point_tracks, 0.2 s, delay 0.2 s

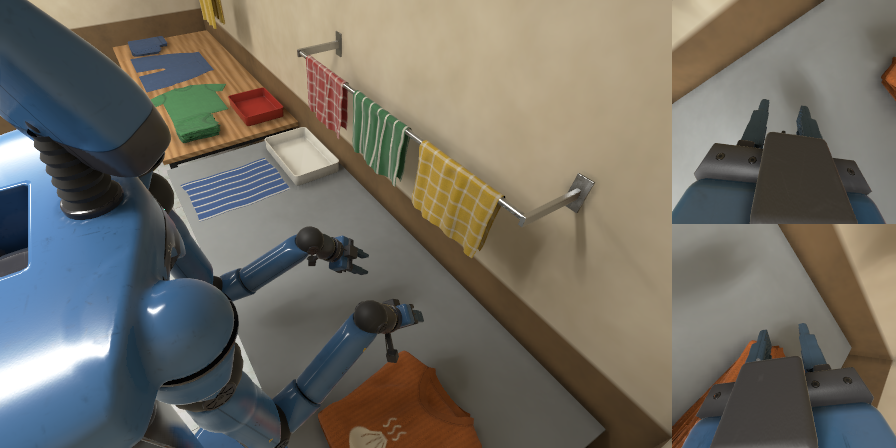R 201 256 1049, 55 22 80, 81 -38 -45, 42. L 81 121 1189, 68 34 65, -8 91 -40, 42. Base. Camera 1133, -1 -72 -70
0: (390.1, 317.4, 0.952)
1: (399.6, 321.4, 1.063)
2: (420.1, 315.3, 1.035)
10: (335.0, 251.0, 1.111)
11: (361.1, 272.5, 1.176)
12: (362.1, 253.1, 1.201)
base: (0.000, 0.000, 0.000)

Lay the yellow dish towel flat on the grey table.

0: (390.5, 319.2, 0.959)
1: (404.0, 320.1, 1.067)
2: (422.3, 310.8, 1.038)
10: (335.7, 251.3, 1.121)
11: (363.5, 269.9, 1.188)
12: (367.3, 250.0, 1.198)
